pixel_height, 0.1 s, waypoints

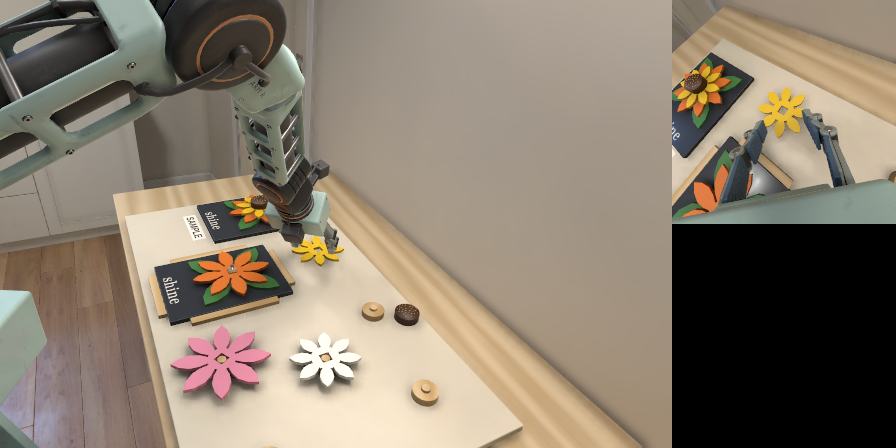R -16 511 800, 16 78 60, 97 -1 -25, 64. Base. Camera 574, 3 50 86, 100 -6 0

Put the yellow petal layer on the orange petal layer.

R311251040500500500500 B500500500
